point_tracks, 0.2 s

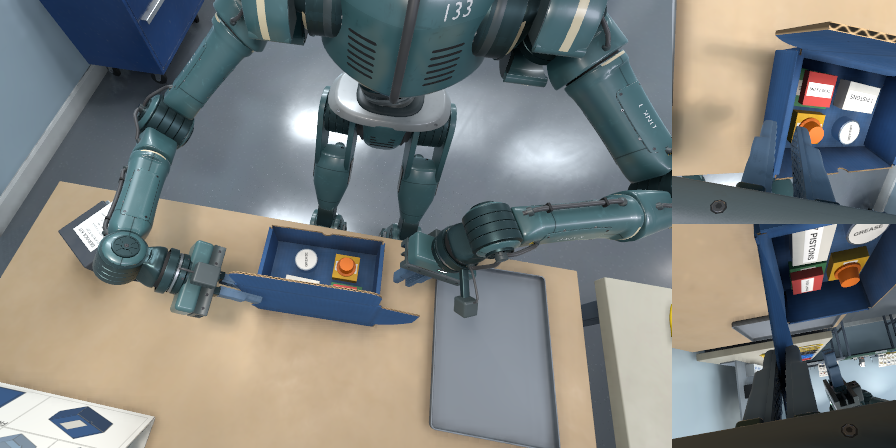R -140 121 586, 81 35 47, 13 -89 43, 6. L 126 98 619, -38 44 82, -91 -32 -26, 15. Base. Camera 757, 1 -41 -91
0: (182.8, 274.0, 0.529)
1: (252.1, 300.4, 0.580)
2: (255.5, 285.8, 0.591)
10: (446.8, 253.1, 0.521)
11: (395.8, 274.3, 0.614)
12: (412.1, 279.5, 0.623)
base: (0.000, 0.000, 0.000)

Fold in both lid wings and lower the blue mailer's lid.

0: (183.4, 273.6, 0.530)
1: (252.6, 299.1, 0.581)
2: (255.4, 287.8, 0.590)
10: (489.5, 268.8, 0.496)
11: (425.5, 283.2, 0.587)
12: (433.9, 286.5, 0.595)
